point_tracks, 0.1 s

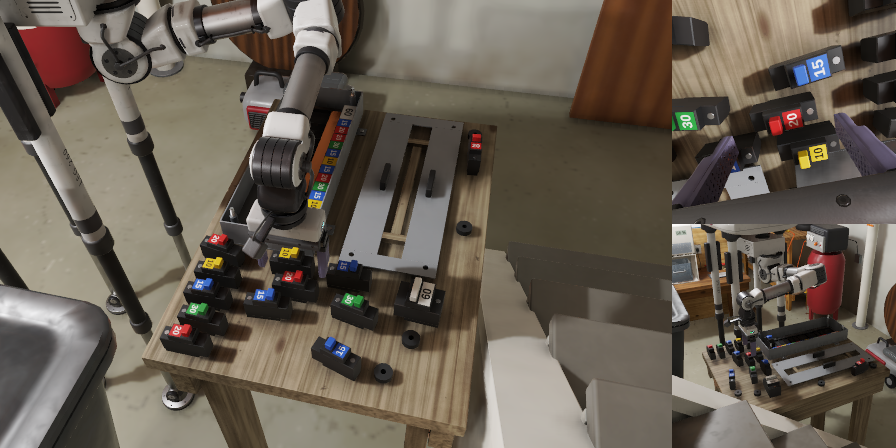R -71 65 970, 3 66 75, -97 -16 18, 92. Base. Camera 856, -4 -67 -74
0: (284.6, 213.1, 0.880)
1: (324.8, 268.3, 0.959)
2: (259.3, 256.8, 0.980)
base: (0.000, 0.000, 0.000)

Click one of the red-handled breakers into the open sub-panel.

0: (284.8, 214.9, 0.883)
1: (324.9, 269.8, 0.962)
2: (259.6, 258.3, 0.983)
